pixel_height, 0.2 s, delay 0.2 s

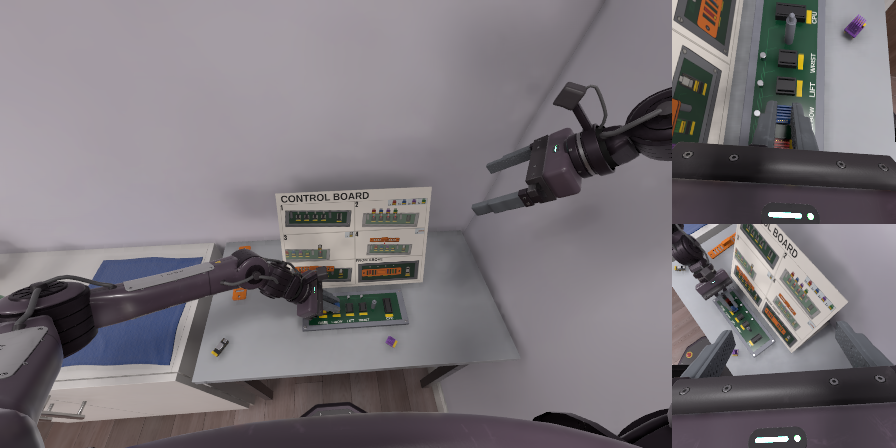R 272 317 350, -54 76 35, 50 -4 86, 110. L -4 699 291, 64 76 4, 6 0 -100, 15. Base. Camera 746, 0 77 64, 100 0 0

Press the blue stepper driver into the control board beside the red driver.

R488185430500500500500 L333303049500500500515 B500500500
